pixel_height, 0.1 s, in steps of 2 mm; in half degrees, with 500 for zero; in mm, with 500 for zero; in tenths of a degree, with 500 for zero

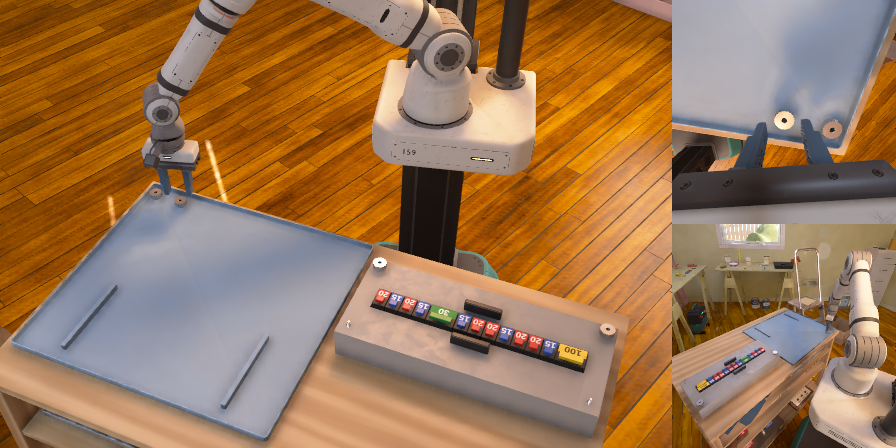R -364 1151 1357, 0 100 0, -99 0 14, 38. Base. Camera 2003, -1 68 73, 100 2 0

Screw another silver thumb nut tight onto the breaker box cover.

R177189425500500500500 B500500500
